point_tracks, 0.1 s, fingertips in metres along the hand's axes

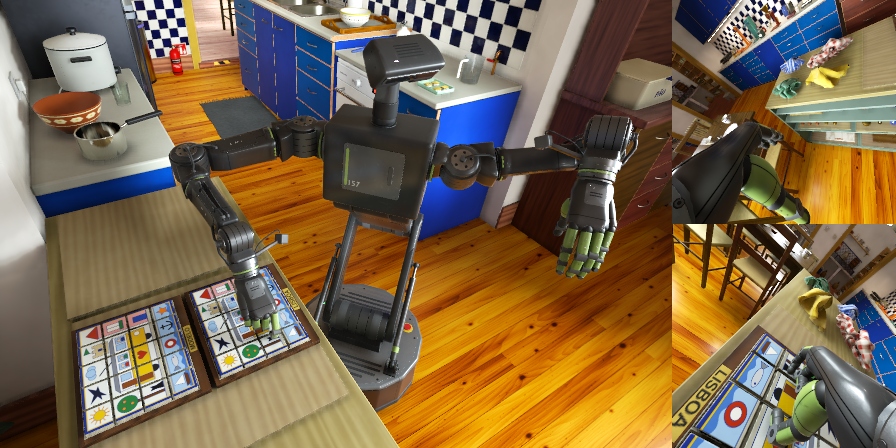R -164 237 948, -5 78 63, 51 56 -66, 34, tips 16 13 110, 15 81 110, 6 45 63, -10 42 56, -22 41 51. L 432 48 775, -4 78 62, 32 -58 75, 96, tips 15 12 123, 21 -106 124, 4 -106 125, -13 -107 122, -28 -104 102. Base. Camera 813, 4 -78 -62
0: (261.9, 289.6, 0.873)
1: (260.8, 315.8, 0.966)
2: (269.9, 332.6, 0.930)
3 thumb: (0.016, 0.013, 0.110)
4 index: (0.015, 0.081, 0.110)
5 middle: (0.006, 0.045, 0.063)
6 ring: (-0.010, 0.042, 0.056)
7 little: (-0.022, 0.041, 0.051)
10: (587.6, 196.8, 0.700)
11: (557.6, 230.1, 0.818)
12: (563.6, 268.2, 0.731)
13 thumb: (0.015, 0.012, 0.123)
14 index: (0.021, -0.106, 0.124)
15 middle: (0.004, -0.106, 0.125)
16 ring: (-0.013, -0.107, 0.122)
17 little: (-0.028, -0.104, 0.102)
base: (0.000, 0.000, 0.000)

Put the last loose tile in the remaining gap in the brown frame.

0: (261.5, 283.9, 0.864)
1: (259.8, 309.8, 0.960)
2: (270.4, 329.1, 0.919)
3 thumb: (0.015, 0.006, 0.119)
4 index: (0.015, 0.091, 0.121)
5 middle: (0.006, 0.044, 0.067)
6 ring: (-0.010, 0.040, 0.059)
7 little: (-0.021, 0.039, 0.053)
10: (587.4, 196.7, 0.700)
11: (557.4, 230.1, 0.818)
12: (563.5, 268.2, 0.731)
